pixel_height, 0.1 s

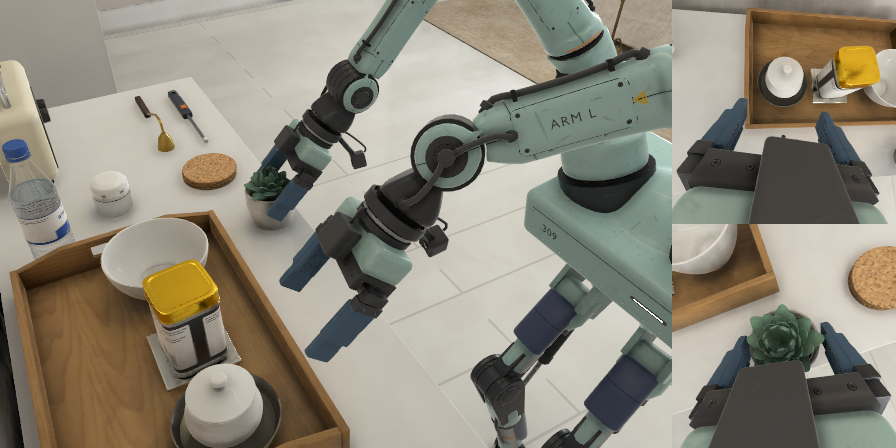R -112 602 819, -61 77 -20, -31 0 95, 94. L -31 481 443, -61 77 -20, -31 0 95, 94. Camera 655, 0 63 78, 100 0 0

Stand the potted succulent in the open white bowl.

R269193053500499500460 L307311174500500500500
